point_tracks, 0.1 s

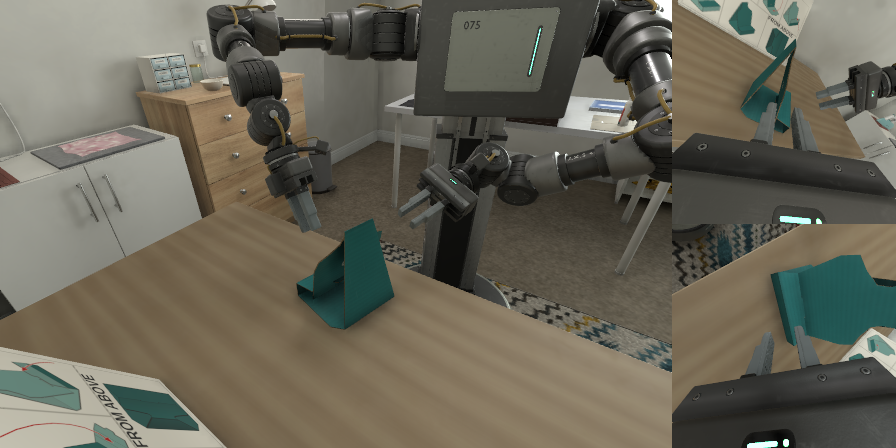R -52 1 665, 37 92 9, 51 -12 -85, 30. L 141 -15 645, -81 51 -30, -59 -68 43, 22. Camera 1253, -4 -85 -53
0: (285.0, 165.8, 0.654)
1: (302.9, 225.0, 0.686)
2: (314.4, 222.0, 0.643)
10: (453.7, 185.0, 0.681)
11: (401.8, 207.8, 0.654)
12: (417.1, 222.8, 0.636)

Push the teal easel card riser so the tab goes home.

done
